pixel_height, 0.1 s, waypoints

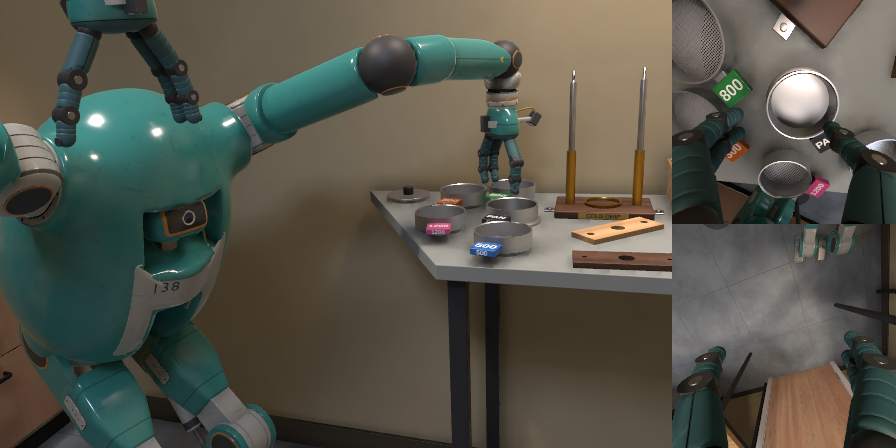R -217 67 662, 0 100 0, 59 0 81, 126, tips 0 -75 146, 12 74 147, -12 74 147. L 310 303 1251, 0 100 1, 22 1 -98, 89, tips 0 54 146, 12 -52 147, -12 -52 147. Base. Camera 382, -2 28 96, 100 8 0

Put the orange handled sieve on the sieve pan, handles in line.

R130118315 L486176079500502500538t500522499i500482500m500478499 B500500500
